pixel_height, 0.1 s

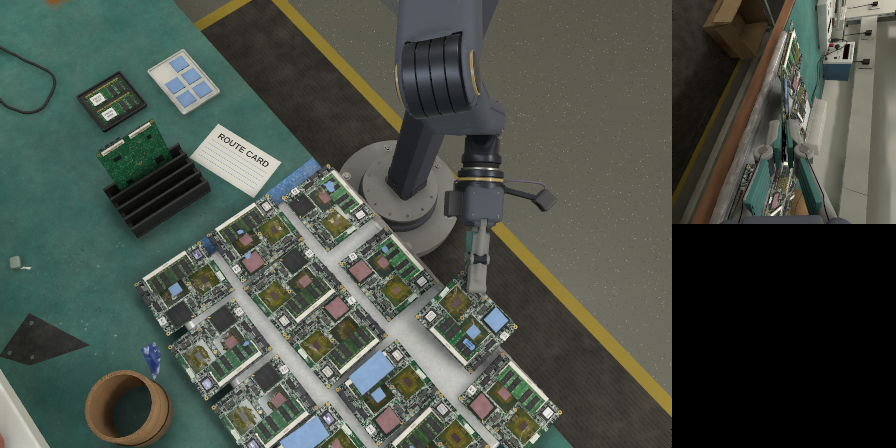R 233 855 259, -3 40 -92, -2 -92 -40, 4. Camera 925, 4 93 37, 100 -4 0

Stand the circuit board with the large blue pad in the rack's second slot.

R471278083500500504496
